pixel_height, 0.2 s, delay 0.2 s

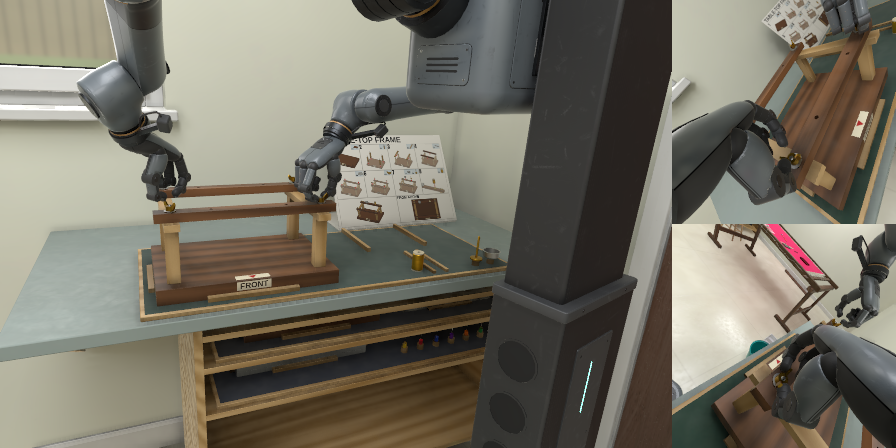R -28 246 962, -3 100 -3, -72 -4 -69, 7, tips 17 30 107, 25 63 109, 6 44 75, -13 40 67. L -302 225 847, 2 100 3, -21 3 -98, 6, tips 17 -30 107, 25 -63 109, 6 -44 75, -13 -40 67. Base. Camera 432, 1 29 96, 100 -4 0

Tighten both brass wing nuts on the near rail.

R317200186500500500498t502501500i500500499m500500500r500500499 L166198208500479501501t500500500i500500500m500500500r500500499 B500500500
